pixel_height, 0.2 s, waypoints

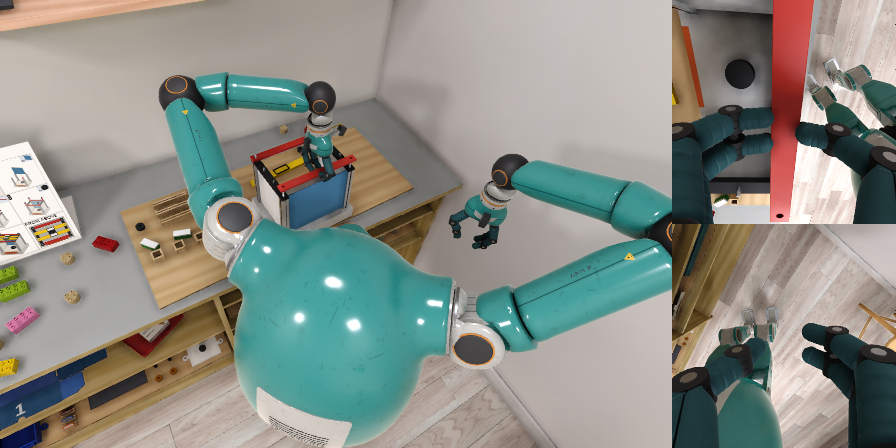R 387 737 541, 0 100 3, 93 1 -37, 31, tips 0 -25 145, 12 23 147, -12 23 147. L 10 742 736, 2 100 -3, 56 -4 -83, 16, tips 0 17 129, 12 -16 130, -12 -16 130. Base. Camera 1001, 6 79 61, 100 -8 0

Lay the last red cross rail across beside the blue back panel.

R467236264500500500499t500501500i500499500m500499499 L317174254500500499485t500481487i500517490m500517490 B500500500
